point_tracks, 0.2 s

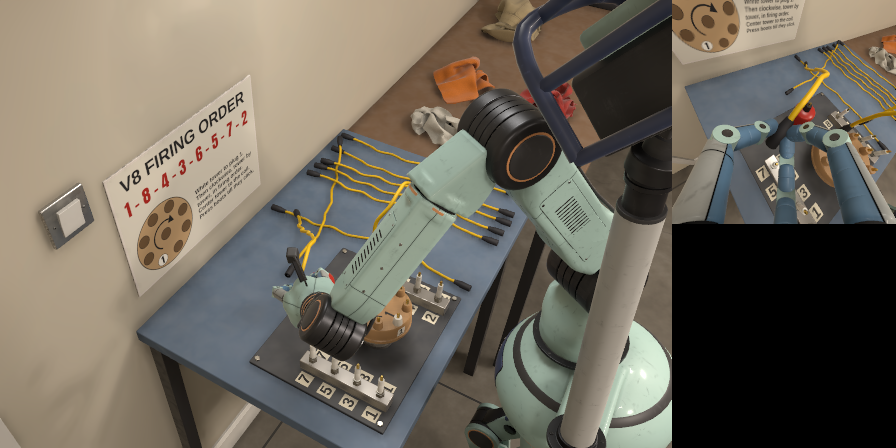R -62 117 1120, -23 -11 97, 96 10 24, 7, tips 0 -16 146, 5 8 142, -6 7 141. Base. Camera 1904, 1 -73 -69
0: (313.5, 304.5, 1.004)
1: (292.8, 287.9, 1.116)
2: (307.8, 289.1, 1.123)
3: (0.000, -0.016, 0.146)
4: (0.005, 0.008, 0.142)
5: (-0.006, 0.007, 0.141)
base: (0.000, 0.000, 0.000)

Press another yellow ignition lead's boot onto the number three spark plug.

0: (320.3, 344.7, 0.984)
1: (309.0, 311.5, 1.097)
2: (322.8, 312.7, 1.099)
3: (0.000, 0.010, 0.129)
4: (-0.009, -0.010, 0.129)
5: (0.005, -0.007, 0.131)
